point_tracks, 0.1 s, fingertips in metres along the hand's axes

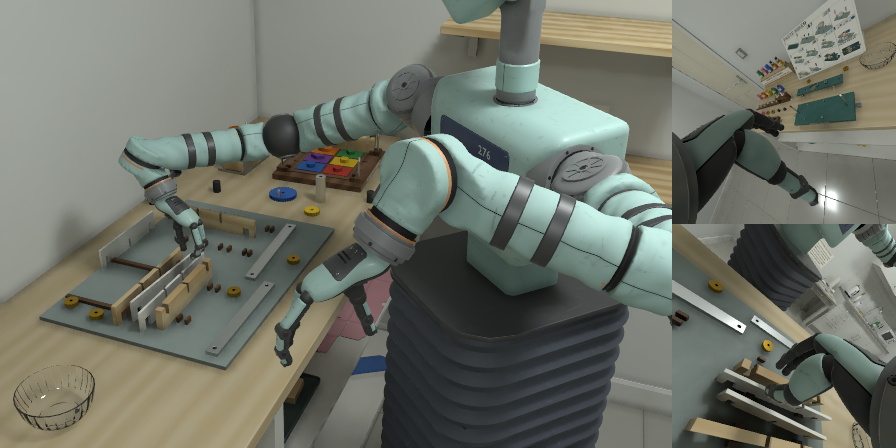R -292 50 1434, -2 88 48, 80 30 -52, 23, tips 13 21 104, 18 57 105, 4 58 105. L -9 121 755, -2 88 48, 91 -19 38, 81, tips 13 10 103, 18 -89 104, 3 -90 105. Base. Camera 828, 2 -88 -48
0: (183.7, 194.2, 1.376)
1: (181.2, 244.7, 1.445)
2: (196.3, 251.6, 1.422)
3 thumb: (0.013, 0.021, 0.104)
4 index: (0.018, 0.057, 0.105)
5 middle: (0.004, 0.058, 0.105)
10: (328.3, 238.8, 0.697)
11: (369.5, 326.3, 0.774)
12: (282.1, 350.1, 0.736)
13 thumb: (0.013, 0.010, 0.103)
14 index: (0.018, -0.089, 0.104)
15 middle: (0.003, -0.090, 0.105)
base: (0.000, 0.000, 0.000)

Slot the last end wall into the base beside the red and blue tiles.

0: (180.7, 201.0, 1.350)
1: (177.2, 252.9, 1.416)
2: (194.9, 258.5, 1.399)
4 index: (0.017, 0.057, 0.105)
5 middle: (0.004, 0.057, 0.105)
10: (328.5, 239.0, 0.697)
11: (369.5, 326.5, 0.773)
12: (282.1, 350.2, 0.736)
